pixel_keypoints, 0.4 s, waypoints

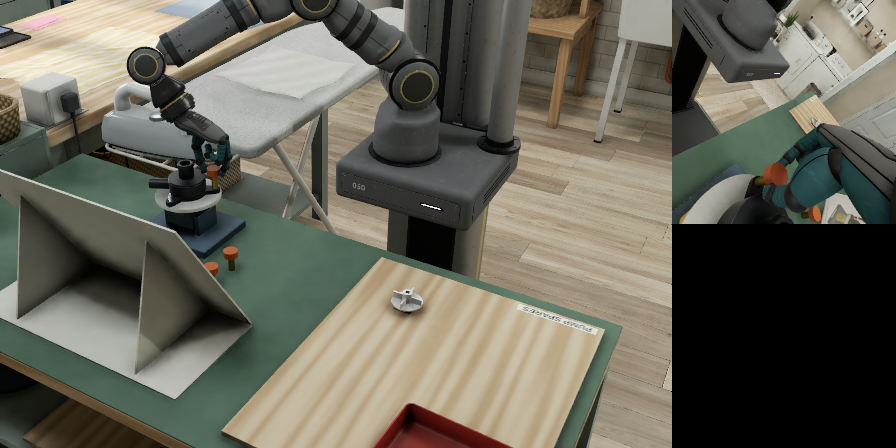R -224 -101 1426, -1 84 53, 94 19 -28, 13, tips 12 22 104, 12 57 106, 5 38 53. Base. Camera 811, 1 -85 -53

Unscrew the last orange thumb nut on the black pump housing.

R372325500376408508378423492t500496500i500503500m500499503 B500500500
